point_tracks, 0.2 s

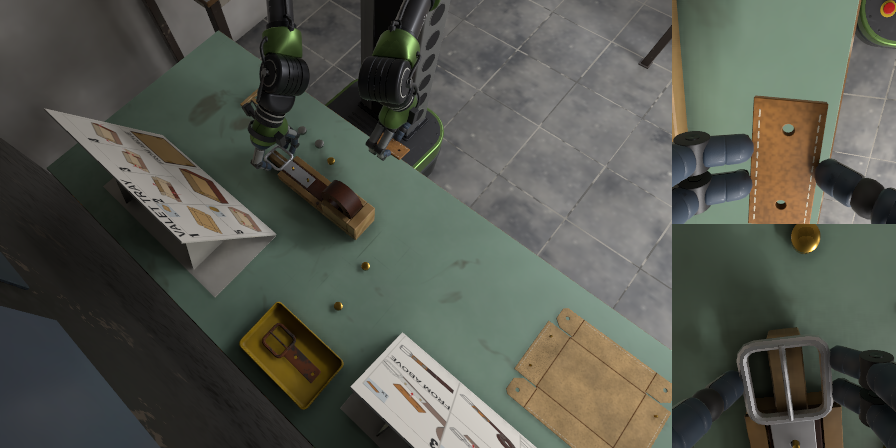R -140 -161 1018, 4 35 94, 69 -69 23, 52, tips 0 -33 145, 12 35 146, -12 36 146. L 120 -172 952, -5 53 85, 67 -61 42, 34, tips 0 26 129, 12 -25 130, -12 -25 130. Base. Camera 903, -6 -38 -92
0: (267.1, 127.6, 0.906)
1: (265.6, 165.6, 1.010)
2: (287.2, 146.0, 1.026)
3: (0.000, -0.033, 0.145)
4: (0.012, 0.035, 0.146)
5: (-0.012, 0.036, 0.146)
10: (398.3, 104.9, 0.850)
11: (396.1, 139.6, 0.963)
12: (381.2, 152.4, 0.940)
13: (0.000, 0.026, 0.129)
14: (0.012, -0.025, 0.130)
15: (-0.012, -0.025, 0.130)
base: (0.000, 0.000, 0.000)

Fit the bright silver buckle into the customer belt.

0: (267.2, 128.0, 0.906)
1: (265.2, 166.4, 1.010)
2: (287.7, 146.0, 1.027)
3: (0.000, -0.035, 0.145)
4: (0.012, 0.037, 0.146)
5: (-0.012, 0.038, 0.146)
10: (398.3, 104.9, 0.850)
11: (394.1, 141.3, 0.960)
12: (383.4, 150.5, 0.943)
13: (0.000, 0.022, 0.127)
14: (0.012, -0.023, 0.130)
15: (-0.012, -0.021, 0.129)
